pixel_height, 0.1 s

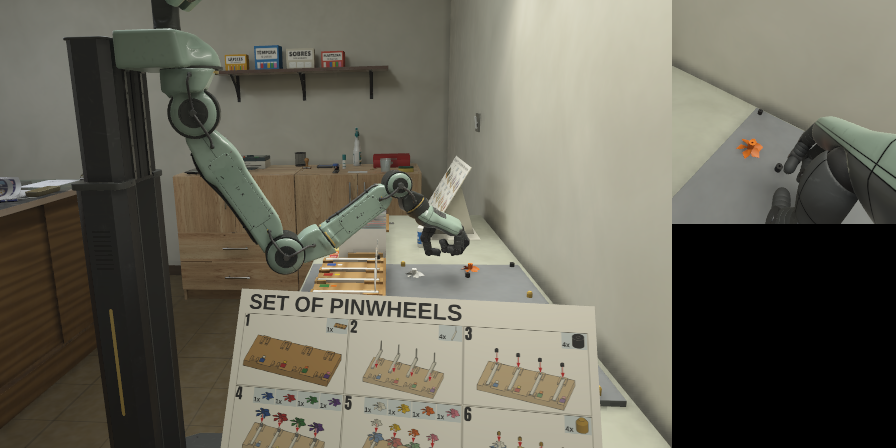R 296 425 1429, 8 98 19, 99 -5 -15, 11, tips 23 35 128, 23 78 130, 8 52 90, -14 48 79. Base. Camera 498, -1 22 98, 100 2 0

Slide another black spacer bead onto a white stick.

R460259066500506498501t500499500i500500500m500500500r500500500 B500500500
